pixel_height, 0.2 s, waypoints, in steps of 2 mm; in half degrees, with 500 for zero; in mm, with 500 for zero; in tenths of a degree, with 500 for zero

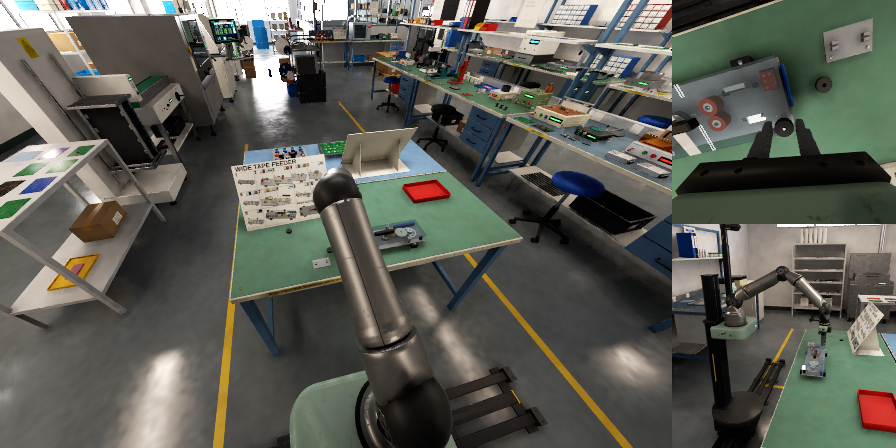R 41 696 671, 0 100 0, -100 0 -7, 33. Base. Camera 1567, 0 70 72, 100 0 0

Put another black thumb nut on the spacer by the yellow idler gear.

R343227445500500500500 B500500500
